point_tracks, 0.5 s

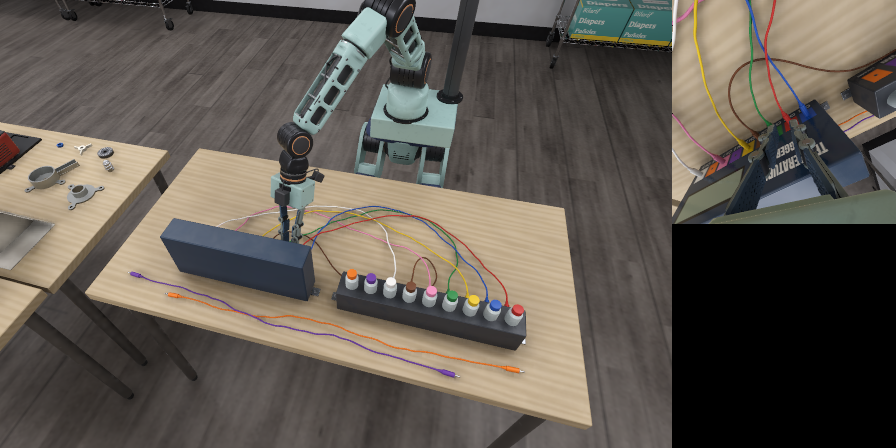R -123 40 1061, -10 83 55, 84 37 -41, 22. Base. Camera 936, -3 -66 -75
0: (291.0, 199.3, 0.995)
1: (283.0, 235.0, 1.069)
2: (295.3, 241.0, 1.052)
base: (0.000, 0.000, 0.000)

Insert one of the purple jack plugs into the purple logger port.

0: (291.5, 182.0, 0.952)
1: (282.6, 217.9, 1.032)
2: (290.8, 226.7, 1.007)
